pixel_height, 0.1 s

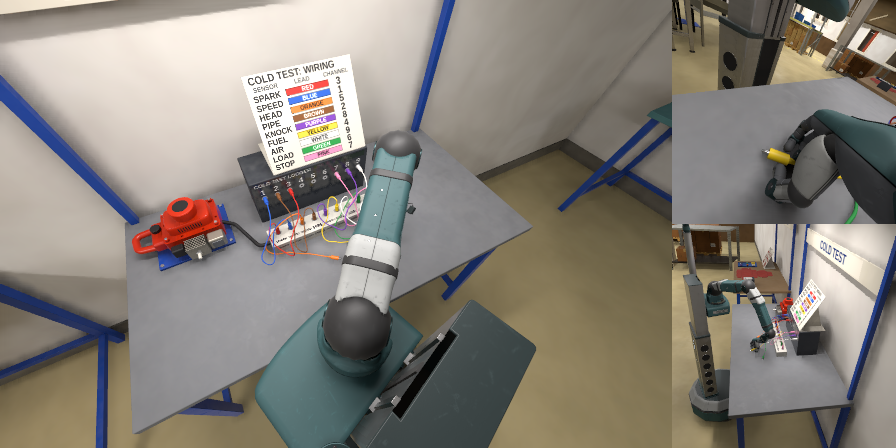R 173 853 503, 24 95 -19, -62 0 -78, 13, tips 17 28 106, 17 67 108, 7 43 74. Base. Head -46 54. Camera 850, 0 81 59, 100 0 0

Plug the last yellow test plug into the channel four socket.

R382251000500500500493t501505500i501495500m500500500 B500500500 E500500
